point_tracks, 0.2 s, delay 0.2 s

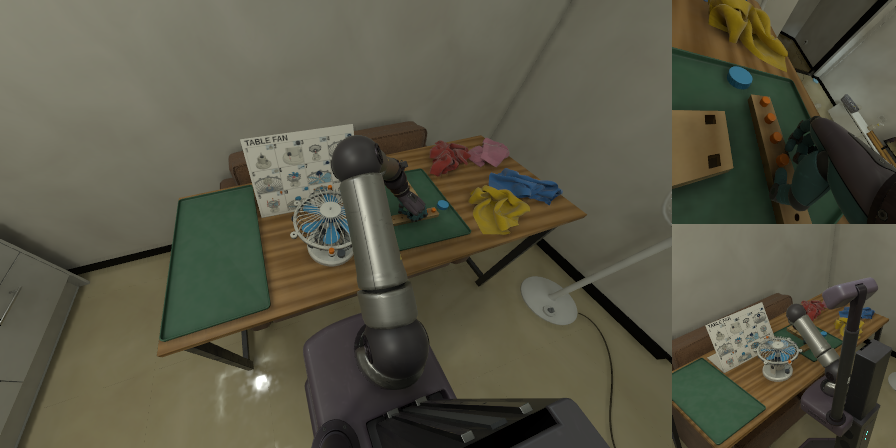R 295 -27 893, 3 63 78, 88 35 -31, 14, tips 17 26 107, 17 68 108, 6 43 74, -10 40 66, -21 39 60. Base. Camera 708, 0 -61 -79
0: (416.6, 194.4, 0.800)
1: (404.8, 214.8, 0.899)
2: (413.3, 217.7, 0.888)
3: (0.017, 0.026, 0.107)
4: (0.017, 0.068, 0.108)
5: (0.006, 0.043, 0.074)
6: (-0.010, 0.040, 0.066)
7: (-0.021, 0.039, 0.060)
base: (0.000, 0.000, 0.000)

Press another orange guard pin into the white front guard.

0: (416.6, 194.4, 0.800)
1: (405.5, 215.1, 0.898)
2: (412.4, 217.4, 0.889)
3: (0.018, 0.030, 0.107)
4: (0.018, 0.063, 0.108)
6: (-0.010, 0.040, 0.065)
7: (-0.022, 0.039, 0.060)
